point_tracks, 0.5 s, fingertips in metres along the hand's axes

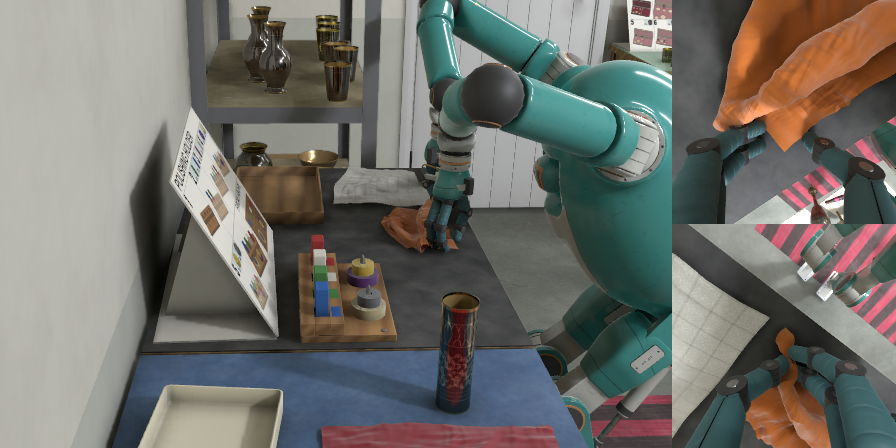R 221 -42 1768, -2 93 38, 67 29 -68, 0, tips 0 0 144, 12 12 144, -12 9 147. L 219 29 1615, -2 93 37, 66 -26 70, 38, tips 0 28 145, 12 -27 146, -12 -27 147. Base. Camera 661, 1 -92 -38
0: (442.9, 149.4, 1.723)
1: (435.4, 202.1, 1.775)
2: (442.5, 204.7, 1.762)
3 thumb: (0.000, 0.000, 0.144)
4 index: (0.012, 0.012, 0.144)
5 middle: (-0.012, 0.009, 0.147)
10: (452.4, 179.5, 1.571)
11: (456.3, 234.1, 1.635)
12: (439.3, 242.3, 1.594)
13 thumb: (0.000, 0.028, 0.145)
14 index: (0.012, -0.027, 0.146)
15 middle: (-0.012, -0.027, 0.147)
base: (0.000, 0.000, 0.000)

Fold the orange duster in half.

0: (442.8, 149.5, 1.723)
1: (435.3, 202.3, 1.775)
2: (442.5, 204.9, 1.762)
3 thumb: (0.000, 0.023, 0.129)
4 index: (0.012, 0.000, 0.139)
5 middle: (-0.012, -0.015, 0.136)
10: (452.4, 181.1, 1.572)
11: (453.7, 236.8, 1.630)
12: (442.0, 242.5, 1.602)
13 thumb: (0.000, 0.024, 0.145)
14 index: (0.012, -0.023, 0.146)
15 middle: (-0.012, -0.021, 0.146)
